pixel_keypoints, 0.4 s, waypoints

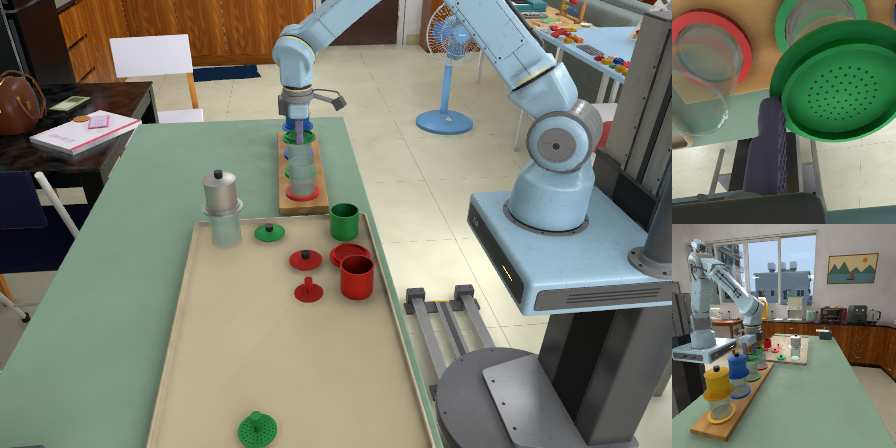R -83 -196 1205, 0 84 54, -9 -54 83, 64. Base. Camera 1428, 0 -84 -54

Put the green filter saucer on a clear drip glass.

R461302507463389510462368503
